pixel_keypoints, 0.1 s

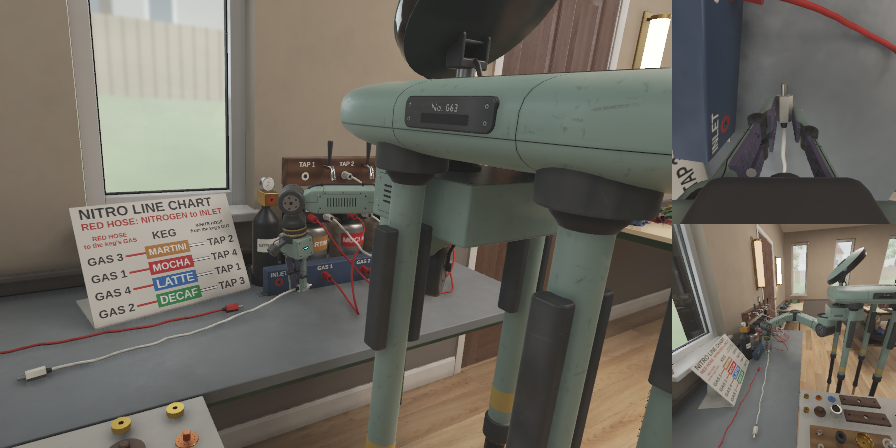R -100 167 1210, 5 94 34, 65 23 -73, 19. Base. Camera 1271, 5 -97 -25

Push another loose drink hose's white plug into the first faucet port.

R462498493462557488467560501 B500500500
